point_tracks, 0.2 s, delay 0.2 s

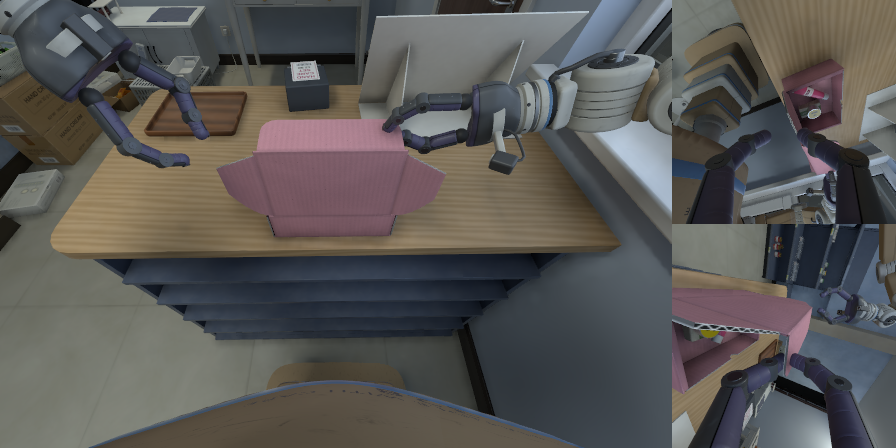R 85 -131 383, -94 8 32, -32 -42 -85, 0, tips 0 -3 145, 0 13 147. L -186 -101 334, 48 52 71, 29 -85 43, 29, tips 0 23 146, 0 -22 147. Base. Head 0 54. Camera 1311, 0 -58 -82
0: (488.5, 114.2, 0.345)
1: (395.0, 136.4, 0.391)
2: (393.2, 126.5, 0.374)
3: (0.000, -0.003, 0.145)
4: (0.000, 0.013, 0.147)
10: (74.2, 47.5, 0.249)
11: (196.6, 128.1, 0.345)
12: (175.7, 156.5, 0.323)
13: (0.000, 0.023, 0.146)
14: (0.000, -0.022, 0.147)
base: (0.000, 0.000, 0.000)
head: (-0.001, 0.951)

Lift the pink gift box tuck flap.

0: (482.5, 131.7, 0.358)
1: (392.9, 152.9, 0.404)
2: (390.9, 141.3, 0.390)
3: (0.000, 0.005, 0.141)
4: (0.000, -0.009, 0.137)
10: (74.3, 47.5, 0.249)
11: (196.7, 127.9, 0.345)
12: (175.6, 156.7, 0.323)
14: (0.000, -0.023, 0.147)
